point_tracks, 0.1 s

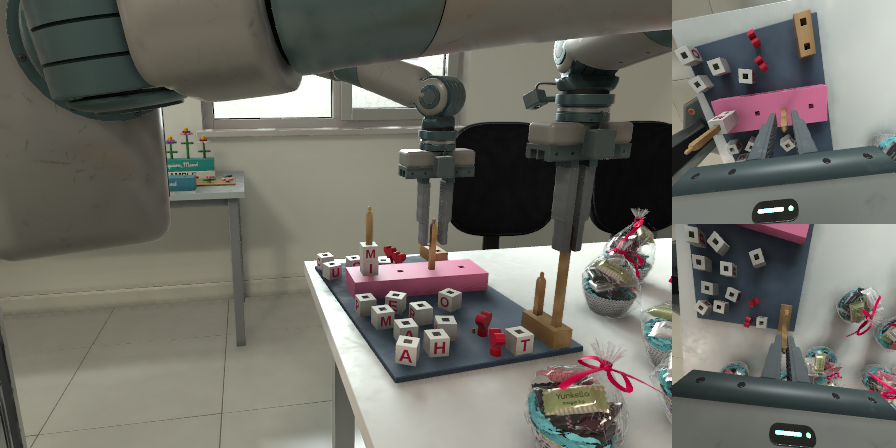R 325 25 682, 0 97 25, 96 -7 26, 9. L 183 26 918, 0 97 26, 98 -5 18, 27. Base. Camera 1151, 0 -97 -26
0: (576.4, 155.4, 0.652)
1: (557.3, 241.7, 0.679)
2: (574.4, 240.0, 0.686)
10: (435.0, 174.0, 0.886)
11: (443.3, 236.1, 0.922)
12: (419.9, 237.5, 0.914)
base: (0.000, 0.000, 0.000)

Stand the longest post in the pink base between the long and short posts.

0: (576.2, 124.4, 0.643)
1: (559.5, 212.9, 0.671)
2: (571.6, 211.9, 0.676)
10: (428.6, 164.0, 0.904)
11: (436.9, 225.3, 0.940)
12: (413.9, 226.6, 0.931)
